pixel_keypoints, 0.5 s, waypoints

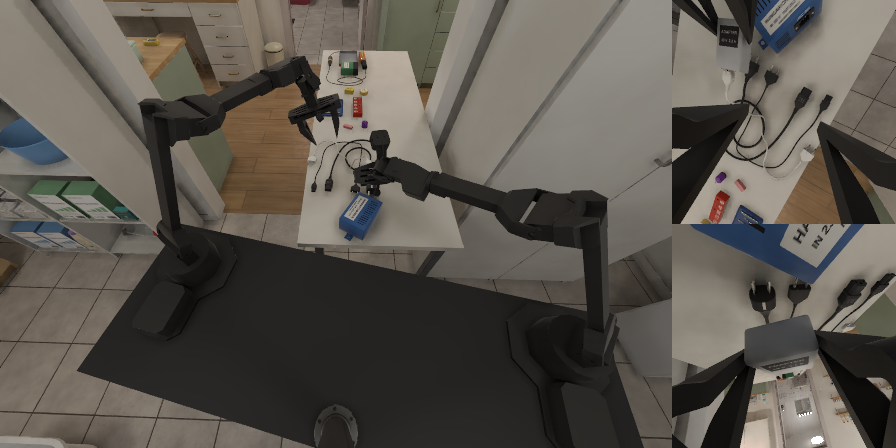R 114 -153 799, -13 -11 99, -98 15 -11, 49. L -33 -265 761, 31 63 72, -95 25 19, 66. Camera 694, 0 -56 -83

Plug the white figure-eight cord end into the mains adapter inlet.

R568421543562424536545428537 L471311490471376492499363493
